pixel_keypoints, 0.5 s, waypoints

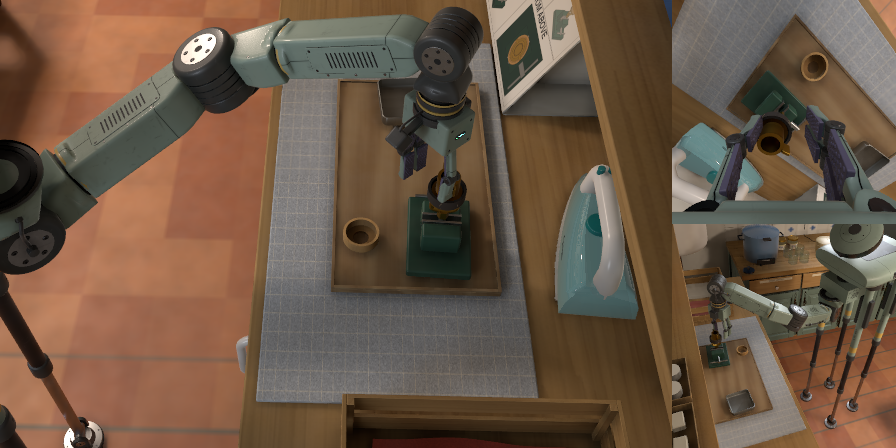R 134 -68 1229, -1 61 79, -64 -61 47, 55. Base. Camera 1101, 1 -61 -79

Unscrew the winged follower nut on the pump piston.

R630316517636431514604378518 B500500500
